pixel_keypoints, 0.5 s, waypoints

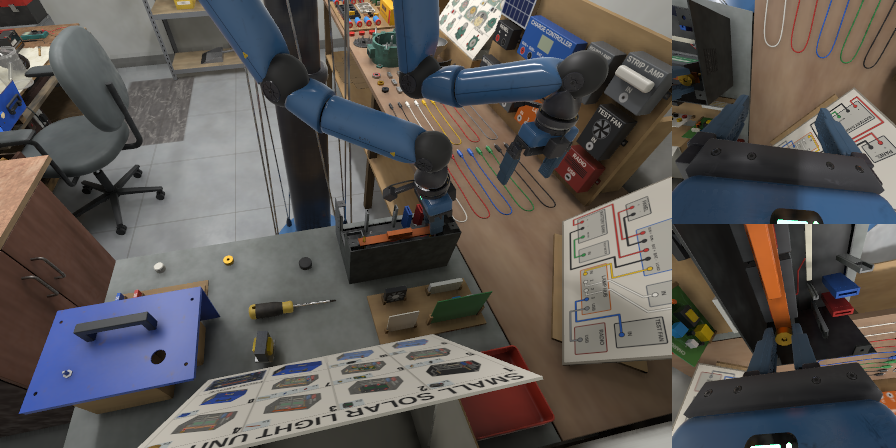R 229 -1 775, 25 59 77, -20 -75 63, 25. L 422 -113 736, 1 64 76, 98 -16 12, 94. Base. Camera 726, -1 -64 -76

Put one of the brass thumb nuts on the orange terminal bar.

R593449503600513496590485509 L712354500 B500500500
